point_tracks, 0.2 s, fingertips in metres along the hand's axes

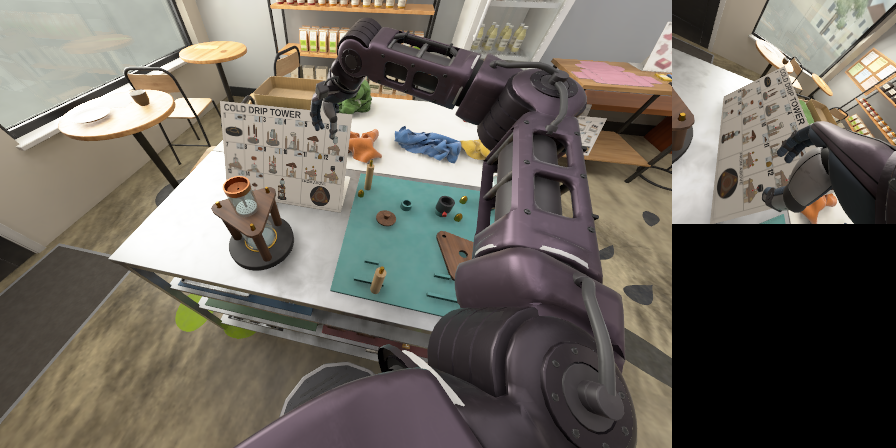R -26 -230 548, 1 62 78, -60 -62 50, 39, tips 13 13 104, 20 65 105, 5 65 105, -8 34 56, -18 32 50. Base. Head -28 52. Camera 1396, 0 -62 -78
0: (321.9, 72.5, 0.454)
1: (331.6, 134.0, 0.533)
2: (317.6, 123.9, 0.563)
3 thumb: (0.013, 0.013, 0.104)
4 index: (0.020, 0.065, 0.105)
5 middle: (0.005, 0.065, 0.105)
6 ring: (-0.008, 0.034, 0.056)
7 little: (-0.018, 0.032, 0.050)
base: (0.000, 0.000, 0.000)
head: (-0.481, 0.900)

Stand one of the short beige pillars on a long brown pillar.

0: (343.0, 64.3, 0.468)
1: (349.2, 125.5, 0.548)
2: (334.9, 115.7, 0.578)
3 thumb: (0.013, 0.013, 0.105)
5 middle: (0.006, 0.066, 0.105)
7 little: (-0.017, 0.032, 0.050)
base: (0.000, 0.000, 0.001)
